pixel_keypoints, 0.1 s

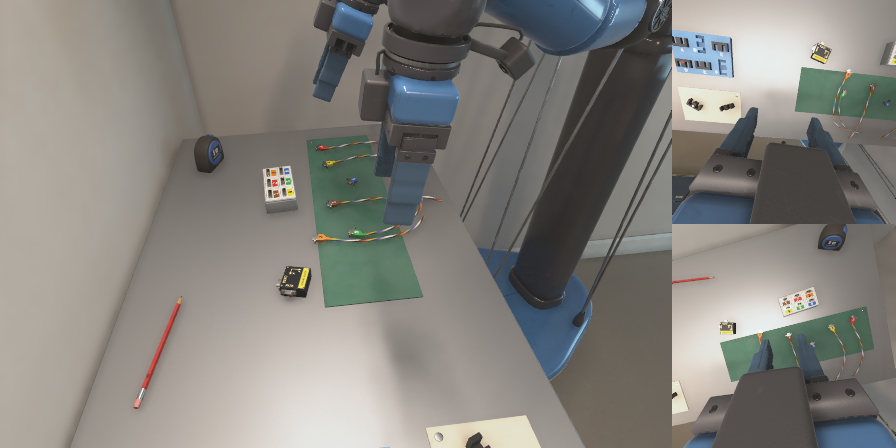R -19 -216 642, -37 70 61, -4 -67 74, 36. L 59 -37 425, -9 76 64, -3 -65 76, 72. Camera 491, -3 -77 -64

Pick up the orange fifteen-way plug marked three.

R525185442480313443483289447 L566261455537405468539484463
